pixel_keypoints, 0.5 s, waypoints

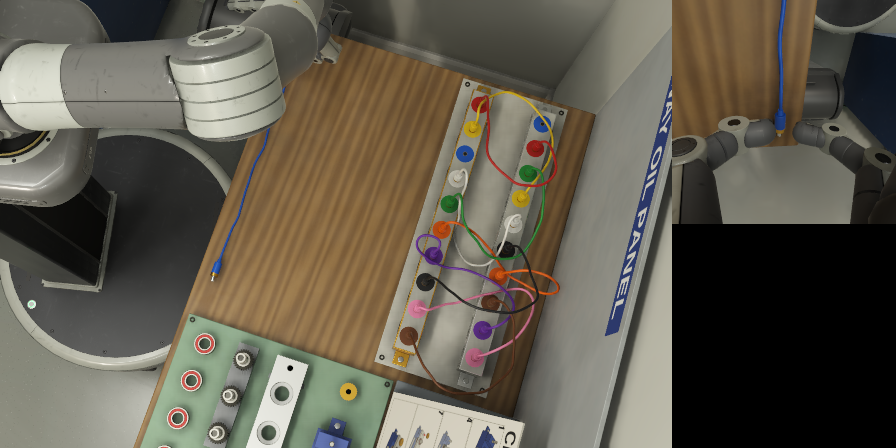R -74 -305 1487, -9 10 99, -94 -34 -5, 15, tips 0 -20 158, 30 124 157, 0 18 160, -30 125 157. Base. Camera 1408, 0 -23 -97

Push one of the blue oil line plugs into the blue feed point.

R458222522466260520445248520t500500500i500500500m500500500r500499500 B500500500
